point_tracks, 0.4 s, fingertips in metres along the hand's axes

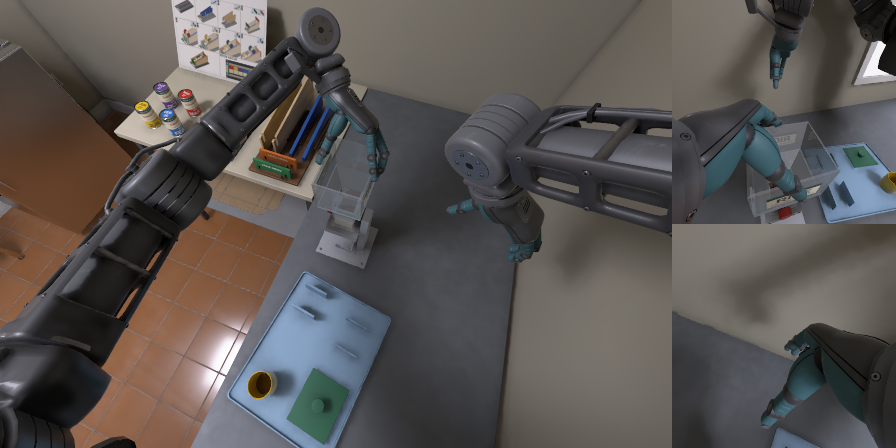R 255 4 481, -5 28 96, 87 48 -9, 96, tips 15 -12 123, 21 106 124, 4 106 125, -13 107 122. L 23 -112 548, -18 85 49, -93 -30 19, 96, tips 15 11 123, 21 -104 125, 4 -101 126, -13 -101 121. Base. Head 22 63. Camera 803, 0 -45 -89
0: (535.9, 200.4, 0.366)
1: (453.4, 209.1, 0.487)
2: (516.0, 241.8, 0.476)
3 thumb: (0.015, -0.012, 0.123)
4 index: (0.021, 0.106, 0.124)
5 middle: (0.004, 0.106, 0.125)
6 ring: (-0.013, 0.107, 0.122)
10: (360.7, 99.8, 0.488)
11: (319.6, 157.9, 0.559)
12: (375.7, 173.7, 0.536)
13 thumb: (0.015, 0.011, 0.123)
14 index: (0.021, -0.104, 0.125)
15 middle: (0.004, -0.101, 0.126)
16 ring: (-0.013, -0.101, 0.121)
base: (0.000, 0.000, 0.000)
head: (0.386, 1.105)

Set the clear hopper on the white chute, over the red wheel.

0: (536.0, 200.3, 0.366)
1: (453.5, 209.0, 0.486)
2: (516.0, 241.7, 0.476)
10: (365.0, 102.8, 0.499)
11: (324.9, 159.6, 0.565)
12: (374.4, 174.6, 0.548)
13 thumb: (0.015, -0.021, 0.127)
14 index: (0.020, -0.085, 0.129)
15 middle: (0.005, -0.092, 0.126)
16 ring: (-0.012, -0.095, 0.122)
head: (0.384, 1.105)
